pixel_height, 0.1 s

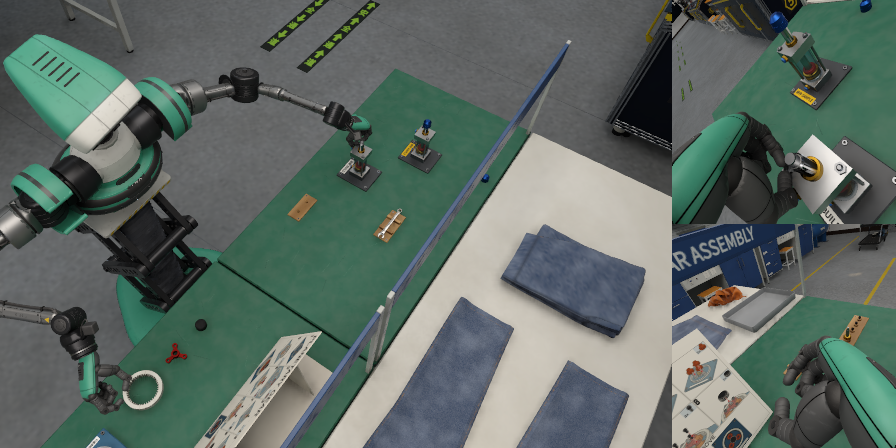R -470 1302 360, 72 67 -18, -25 1 -97, 6, tips 17 32 106, 18 62 108, 7 43 74, -9 40 66, -22 39 59. L 103 1445 1277, 0 100 0, -79 0 -61, 0, tips 17 -35 106, 19 -55 108, 7 -44 68, -10 -41 61, -21 -40 55. Base. Camera 1574, 1 84 55, 100 -2 0

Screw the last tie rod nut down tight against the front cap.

R126396272500500500500t500500500i500500500m500500500r500500500l500500499 L359143126500541501500t502492496i502508496m500500498r499499499l500499498 B500500500
